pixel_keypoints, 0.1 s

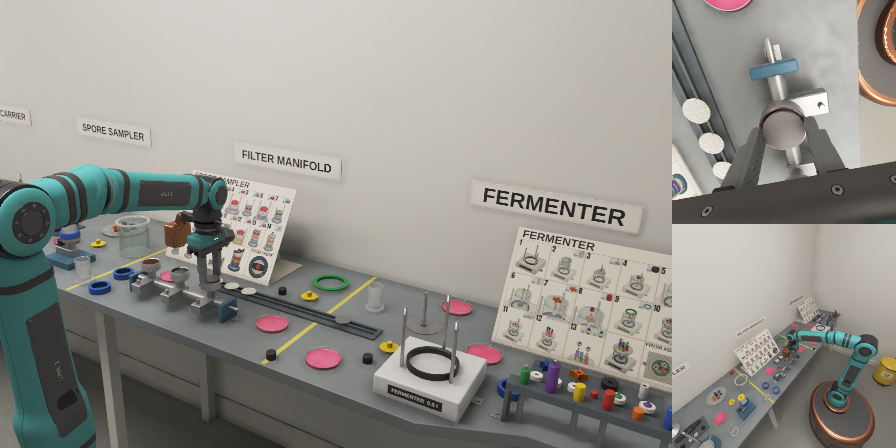R -330 133 1515, -3 95 32, -49 27 -83, 42. Base. Camera 745, 3 -94 -33

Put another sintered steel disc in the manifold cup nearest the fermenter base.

R372511500384567505364582497 B500500500
